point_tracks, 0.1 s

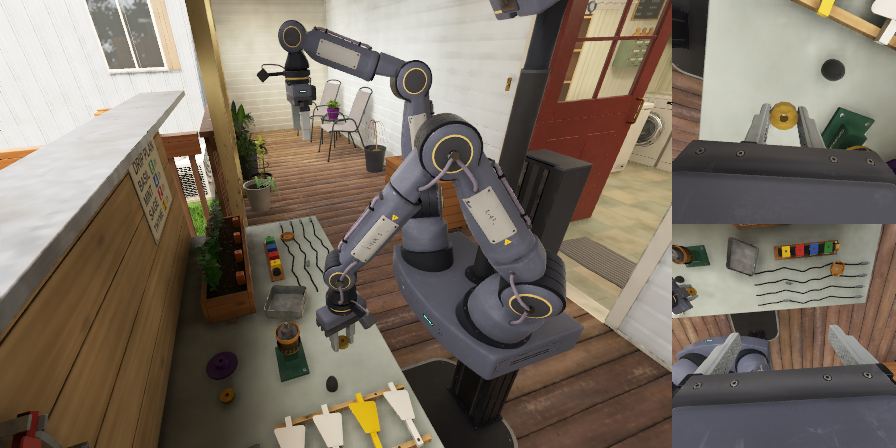R -97 -262 869, 3 87 50, -31 -47 83, 110. L 16 288 760, 3 87 50, -84 29 -46, 32. Base. Camera 690, -3 -87 -50
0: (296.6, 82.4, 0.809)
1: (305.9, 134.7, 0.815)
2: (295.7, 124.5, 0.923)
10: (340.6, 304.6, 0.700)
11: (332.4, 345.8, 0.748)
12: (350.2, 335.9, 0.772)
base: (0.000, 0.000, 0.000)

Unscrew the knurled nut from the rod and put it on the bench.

0: (296.6, 82.5, 0.809)
1: (305.8, 134.8, 0.815)
2: (295.7, 124.6, 0.923)
10: (343.3, 315.5, 0.717)
11: (336.7, 353.8, 0.768)
12: (351.3, 346.4, 0.786)
